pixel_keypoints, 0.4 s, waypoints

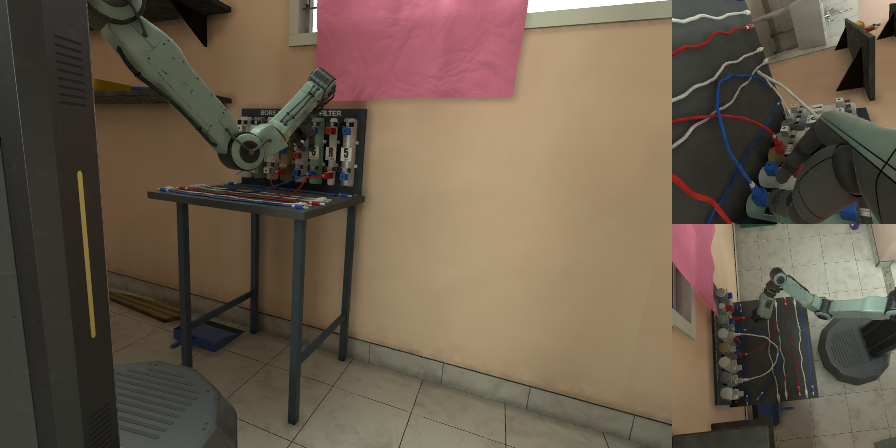R -104 -277 1293, 24 67 70, -88 -15 44, 2, tips 20 41 149, 21 72 150, 8 52 89, -13 48 79. Base. Camera 887, 5 -98 -20

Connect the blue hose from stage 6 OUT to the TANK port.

R439305503454354481449354493t499500500i500500500m500500499r500500500 B500500500
